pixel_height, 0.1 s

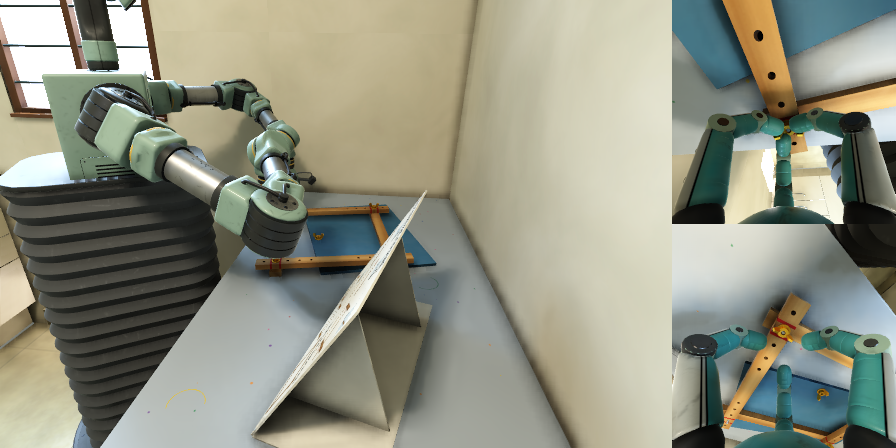R -145 429 830, 1 100 0, -4 0 100, 42, tips 0 -29 133, 25 15 132, -25 15 133. L -160 472 1172, -2 100 1, 31 1 -95, 10, tips 0 15 131, 8 -5 130, -12 -8 132. Base. Camera 500, 1 41 91, 100 -1 0

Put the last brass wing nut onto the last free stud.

R275243073500493499499t500500500i500500500m500500500 L285209028500500500490t501492495i491496495m510515488 B500500500
